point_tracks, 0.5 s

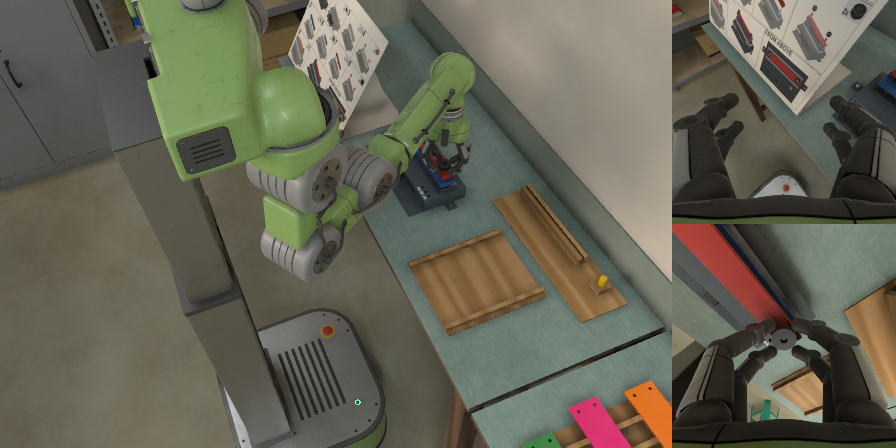R 250 -140 1416, 8 62 78, 96 16 -23, 17, tips 19 -17 147, 18 17 147, -18 17 147, -18 -17 147. L -44 -257 1543, 30 -22 93, 94 21 -26, 101, tips 18 59 146, 18 -58 147, -18 -58 146, -18 59 147. Base. Camera 1999, -8 -62 -78
0: (447.1, 122.9, 1.323)
1: (435.8, 161.0, 1.420)
2: (452.1, 163.2, 1.412)
3: (0.019, -0.017, 0.147)
4: (0.018, 0.017, 0.147)
5: (-0.018, 0.017, 0.147)
6: (-0.018, -0.017, 0.147)
10: (300.5, 123.7, 1.432)
11: (340.4, 124.5, 1.528)
12: (295.1, 116.5, 1.559)
13: (0.018, 0.059, 0.146)
14: (0.018, -0.058, 0.147)
15: (-0.018, -0.058, 0.146)
16: (-0.018, 0.059, 0.147)
base: (0.000, 0.000, 0.000)

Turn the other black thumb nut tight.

0: (447.3, 123.0, 1.322)
1: (438.3, 161.0, 1.419)
2: (449.9, 162.9, 1.413)
3: (0.019, -0.012, 0.147)
4: (0.018, 0.011, 0.147)
5: (-0.018, 0.012, 0.147)
6: (-0.018, -0.011, 0.147)
10: (300.5, 123.7, 1.432)
11: (340.5, 124.5, 1.528)
12: (295.1, 116.5, 1.559)
13: (0.018, 0.058, 0.146)
14: (0.018, -0.058, 0.146)
